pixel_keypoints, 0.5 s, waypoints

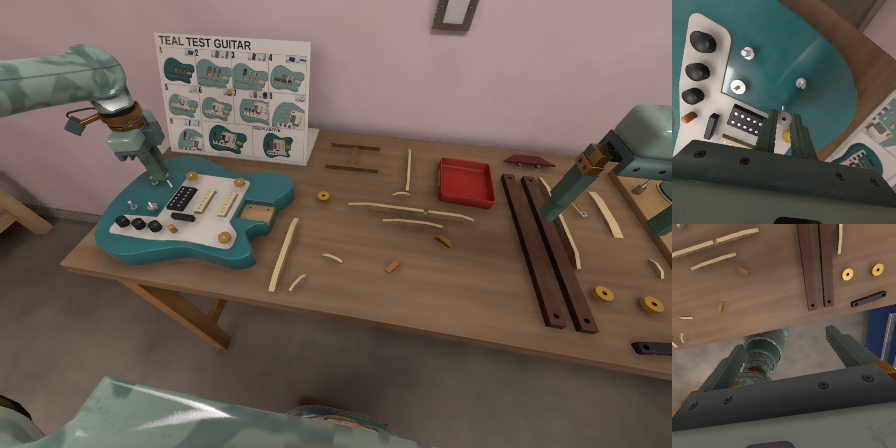R 317 -9 309, 0 62 79, 98 14 -11, 110. L -405 -122 609, 0 61 79, -10 -79 61, 19. Base. Head 10 52. Camera 1358, 0 -62 -79

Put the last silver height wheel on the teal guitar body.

R873346500 L297356516330421505327429524 E500500
